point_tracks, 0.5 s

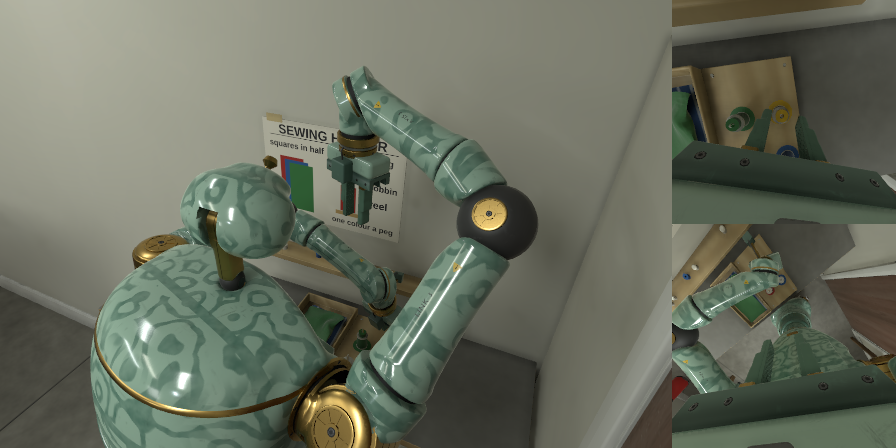R 36 -21 774, 0 85 53, 63 42 -65, 30. L 146 281 1127, 24 67 70, 68 39 -62, 34. Base. Camera 1749, 1 -85 -53
0: (356.9, 149.5, 0.710)
1: (345.8, 206.2, 0.790)
2: (364.2, 217.3, 0.757)
10: (382.7, 304.8, 1.043)
11: (398.2, 335.1, 1.110)
12: (382.5, 323.8, 1.144)
base: (0.000, 0.000, 0.000)

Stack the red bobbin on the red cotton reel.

0: (356.7, 149.5, 0.710)
1: (345.6, 206.2, 0.790)
2: (364.0, 217.2, 0.757)
10: (361.4, 280.4, 1.046)
11: (377.6, 311.3, 1.115)
12: (361.7, 301.3, 1.147)
